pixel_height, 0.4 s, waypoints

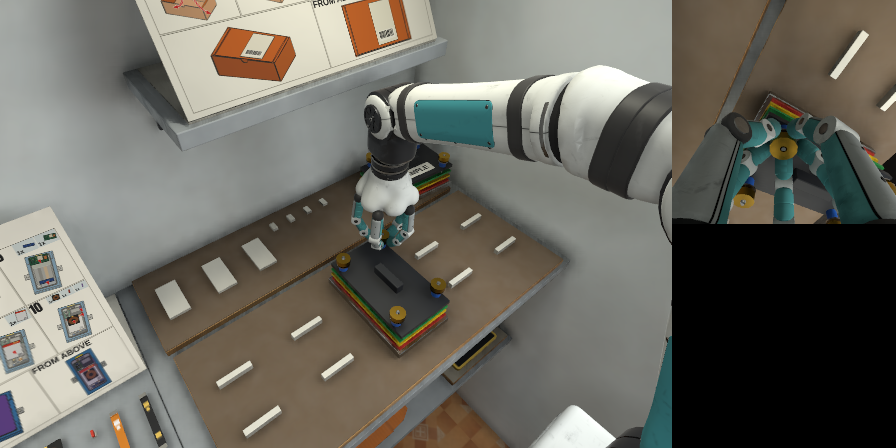R 82 539 515, 1 100 0, 24 0 -97, 23, tips 0 -19 147, 17 -5 148, 11 15 148, -12 17 147, -18 -6 147. Base. Camera 648, -1 70 71, 100 1 0

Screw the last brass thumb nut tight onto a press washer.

R382234108501518500481t500518488i475508482m484478482r516479484l524508483 B500500500
